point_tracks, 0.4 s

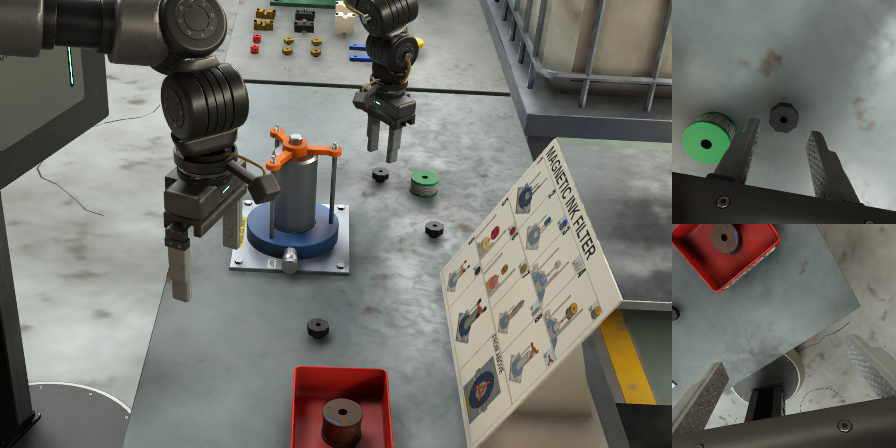R -150 46 1168, -5 85 53, -38 47 -80, 110. L 88 -140 1899, -6 85 53, -63 -44 64, 44. Base. Camera 947, 5 -85 -53
0: (205.1, 172.7, 1.105)
1: (232.5, 235.4, 1.220)
2: (178.9, 291.3, 1.116)
10: (386.8, 91.8, 1.836)
11: (370.3, 142.8, 1.920)
12: (392.6, 156.1, 1.879)
base: (0.000, 0.000, 0.000)

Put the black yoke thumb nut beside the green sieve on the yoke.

0: (204.7, 172.9, 1.104)
1: (232.0, 235.5, 1.219)
2: (178.4, 291.6, 1.116)
10: (385.9, 99.2, 1.845)
11: (369.0, 150.1, 1.928)
12: (393.0, 162.6, 1.889)
